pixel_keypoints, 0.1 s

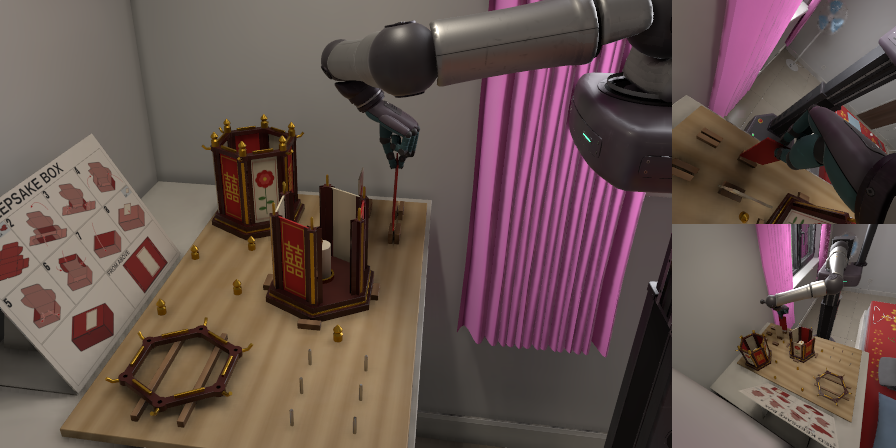R 126 -125 1275, 1 88 48, 99 7 -14, 0, tips 15 39 125, 16 52 126, 7 45 65, -10 43 58, -21 41 53. Base. Camera 696, 0 -88 -48

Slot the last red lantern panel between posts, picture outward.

R563289481555376481565376482t501509497i501492498m500500500r499499500l501500500 B500500500
